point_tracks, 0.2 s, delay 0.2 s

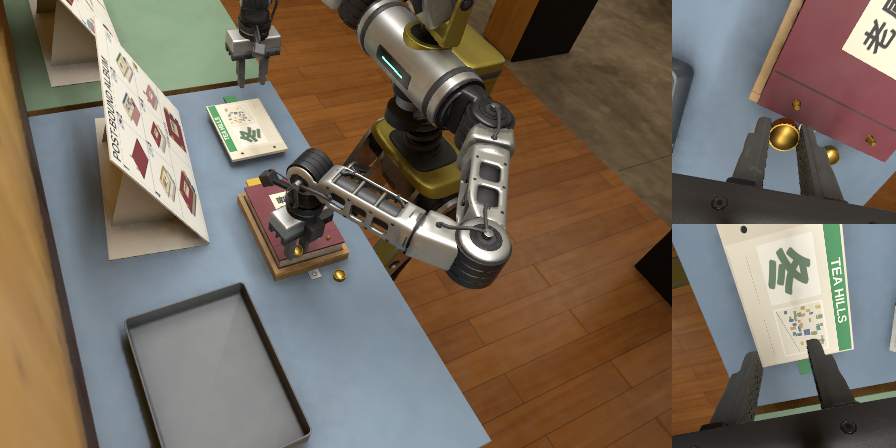R -195 -333 1240, -16 63 76, -89 25 -39, 40. L -75 48 1023, -16 63 76, 76 -41 50, 23. Base. Camera 906, 16 -63 -76
0: (252.8, 32.1, 1.149)
1: (262.7, 77.1, 1.252)
2: (238.2, 80.7, 1.229)
10: (302.9, 206.9, 0.932)
11: (304.4, 243.2, 1.034)
12: (286.2, 253.0, 1.012)
base: (0.000, 0.000, 0.000)

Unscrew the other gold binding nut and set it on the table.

0: (252.9, 32.1, 1.149)
1: (262.7, 77.1, 1.252)
2: (238.3, 80.8, 1.229)
10: (307.5, 236.1, 0.937)
11: (307.1, 270.3, 1.037)
12: (292.2, 278.8, 1.019)
